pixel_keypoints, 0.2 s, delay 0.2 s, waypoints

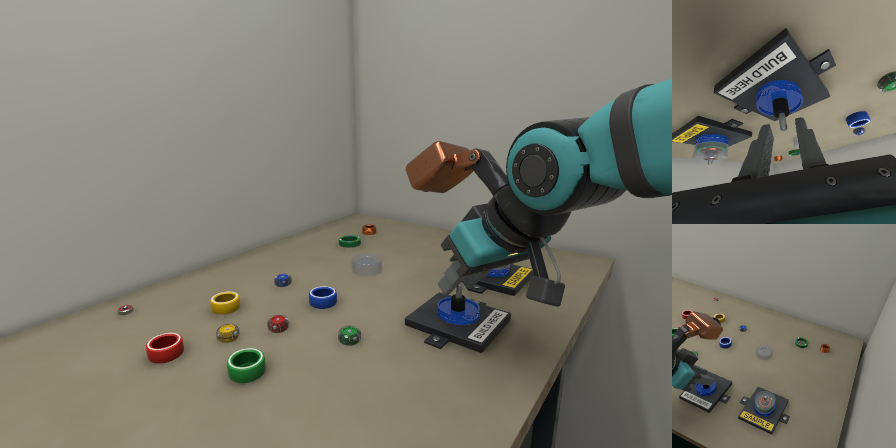R 166 78 552, -22 59 77, -91 16 -38, 28. Base. Camera 300, -4 -96 -28

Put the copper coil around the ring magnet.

R631447648607520623580529622 B499500500
